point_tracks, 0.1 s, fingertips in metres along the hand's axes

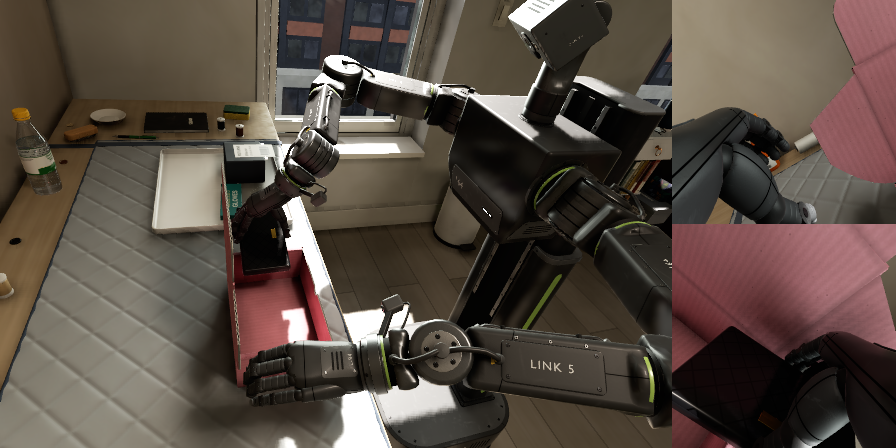R -149 24 804, -12 78 61, -95 7 -29, 81, tips 13 -11 103, 17 91 104, 4 90 105, -11 89 102, -24 83 89. L -74 189 493, -65 50 56, 75 35 56, 53, tips 12 -6 105, 18 -72 105, 3 -72 105, -10 -73 102, -23 -74 92. Base. Camera 644, 13 -79 -60
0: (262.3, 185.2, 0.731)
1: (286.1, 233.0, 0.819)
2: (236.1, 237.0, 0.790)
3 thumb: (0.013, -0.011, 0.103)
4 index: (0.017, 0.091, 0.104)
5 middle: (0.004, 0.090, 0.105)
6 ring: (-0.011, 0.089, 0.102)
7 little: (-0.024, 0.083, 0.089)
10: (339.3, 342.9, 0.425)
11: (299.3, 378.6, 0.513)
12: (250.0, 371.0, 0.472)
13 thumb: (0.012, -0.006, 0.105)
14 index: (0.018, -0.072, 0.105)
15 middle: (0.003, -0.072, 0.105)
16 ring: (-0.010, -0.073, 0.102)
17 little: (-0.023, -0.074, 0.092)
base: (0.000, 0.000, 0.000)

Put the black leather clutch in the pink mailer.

0: (269.8, 206.7, 0.680)
1: (292.4, 255.6, 0.766)
2: (243.0, 260.4, 0.738)
3 thumb: (0.009, -0.004, 0.104)
4 index: (0.017, 0.084, 0.106)
5 middle: (0.004, 0.082, 0.106)
6 ring: (-0.010, 0.084, 0.103)
7 little: (-0.024, 0.082, 0.089)
10: (339.4, 343.0, 0.425)
11: (299.4, 378.6, 0.514)
12: (250.0, 371.0, 0.472)
13 thumb: (0.013, -0.007, 0.105)
14 index: (0.018, -0.073, 0.105)
